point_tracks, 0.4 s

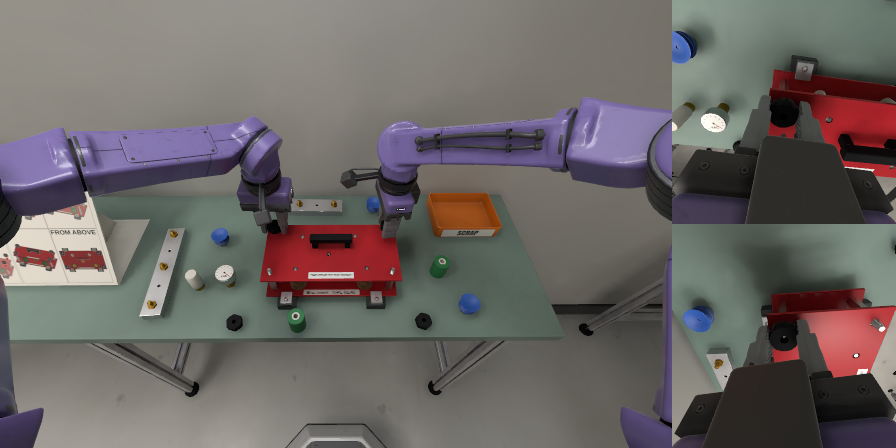R 110 3 667, 0 62 78, 13 78 -62, 30. L -132 3 665, 0 62 79, 100 3 -3, 30. Base. Head 0 52. Camera 637, 0 -62 -78
0: (394.5, 184.4, 0.573)
1: (383.5, 215.7, 0.682)
2: (388.7, 233.7, 0.651)
10: (263.2, 184.6, 0.570)
11: (285.2, 224.9, 0.664)
12: (261.9, 224.1, 0.665)
base: (0.000, 0.000, 0.000)
head: (0.000, 0.901)

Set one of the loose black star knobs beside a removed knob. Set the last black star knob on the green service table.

0: (395.0, 184.2, 0.572)
1: (382.4, 221.9, 0.670)
2: (390.8, 226.7, 0.662)
10: (263.8, 184.6, 0.571)
11: (278.0, 222.2, 0.669)
12: (269.9, 227.4, 0.660)
head: (-0.003, 0.900)
